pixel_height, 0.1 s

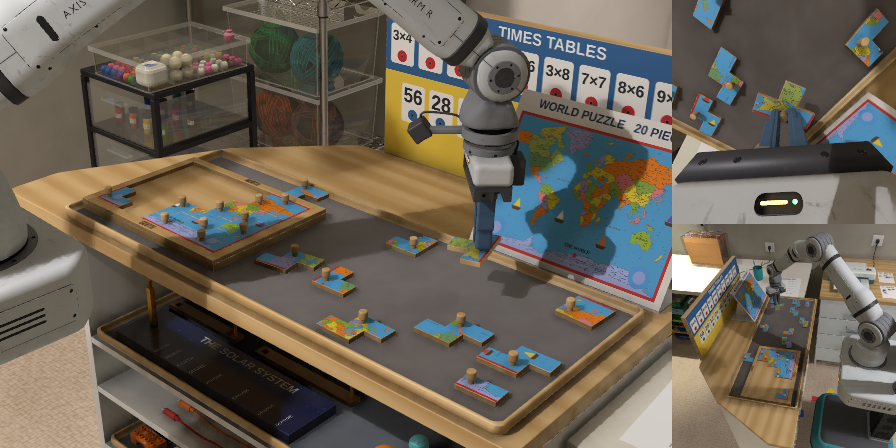R 187 574 1137, 0 100 0, 0 0 100, 11. Base. Camera 667, 0 44 90, 100 0 0

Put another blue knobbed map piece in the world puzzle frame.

R450214106500485501496
